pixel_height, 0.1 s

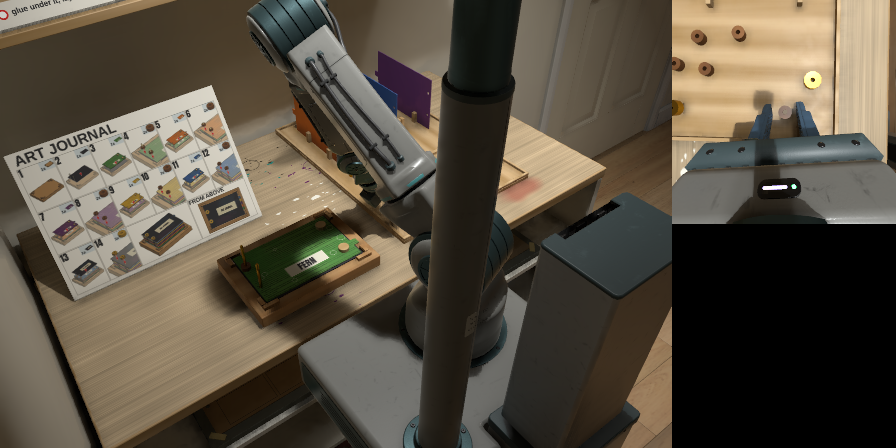R 88 834 999, 39 87 31, 64 -1 -77, 34. Base. Camera 863, -4 66 75, 100 5 0

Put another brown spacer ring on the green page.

R396206026500500500500 B500500500
